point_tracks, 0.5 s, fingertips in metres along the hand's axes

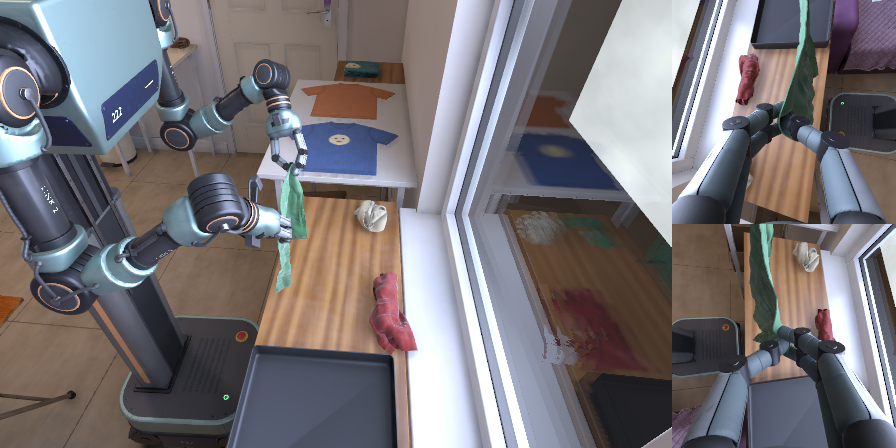R -117 21 783, 26 22 94, 97 -10 -24, 0, tips 0 -1 143, 12 1 146, -12 4 147. L -107 -136 962, 21 97 9, -97 20 13, 0, tips 0 4 145, 12 -3 147, -12 -3 147. Base. Camera 846, 1 -75 -66
0: (251.1, 219.9, 0.671)
1: (273.7, 233.5, 0.786)
2: (282.8, 232.6, 0.781)
3 thumb: (0.000, -0.001, 0.143)
4 index: (0.012, 0.001, 0.146)
5 middle: (-0.012, 0.004, 0.147)
10: (281.7, 121.5, 0.950)
11: (288.7, 169.8, 0.963)
12: (296.3, 168.0, 0.960)
13 thumb: (0.000, 0.004, 0.145)
14 index: (0.012, -0.003, 0.147)
15 middle: (-0.012, -0.003, 0.147)
base: (0.000, 0.000, 0.000)

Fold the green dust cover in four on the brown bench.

0: (252.1, 218.2, 0.673)
1: (274.6, 232.3, 0.789)
2: (283.6, 231.3, 0.784)
3 thumb: (0.000, 0.024, 0.126)
4 index: (0.012, -0.022, 0.132)
5 middle: (-0.012, -0.022, 0.132)
10: (282.4, 121.0, 0.954)
11: (289.4, 169.1, 0.966)
12: (296.9, 167.4, 0.964)
13 thumb: (0.000, -0.022, 0.129)
14 index: (0.012, 0.019, 0.135)
15 middle: (-0.012, 0.018, 0.135)
base: (-0.012, -0.029, -0.034)
